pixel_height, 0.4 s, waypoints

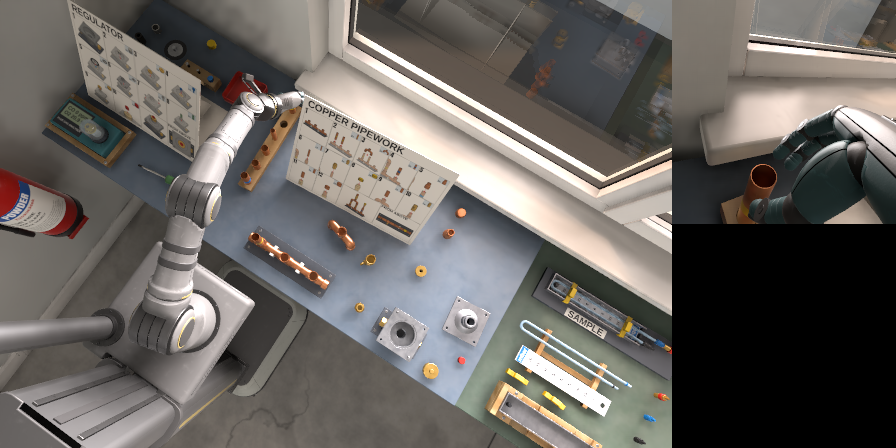R -114 1072 574, -8 89 44, 98 0 17, 38, tips 12 14 104, 18 65 105, 3 65 105. Base. Camera 1176, 2 98 19, 100 -2 0

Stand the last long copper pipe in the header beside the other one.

R290102068501499500493t501503500i500497500m500499500 B500500500
